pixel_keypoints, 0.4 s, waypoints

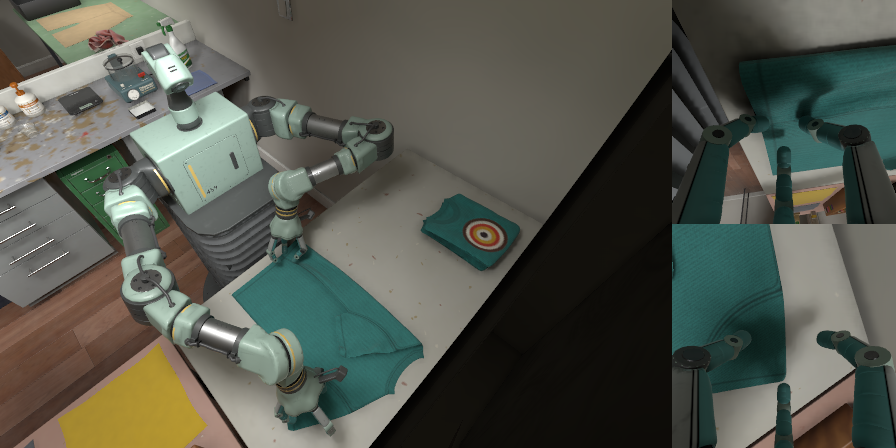R -47 407 758, 24 75 62, -31 67 -68, 84, tips 0 -50 147, 43 25 147, -43 25 147. L -150 96 1048, -9 82 56, 95 24 -20, 39, tips 0 28 147, 24 -14 147, -24 -14 147. Base. Camera 901, -6 -62 -78

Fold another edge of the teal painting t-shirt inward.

R461740500485740503468818497t500500500i500500500m500500500 L445502491451554493436547491t500500500i501500499m499500501 B500500500
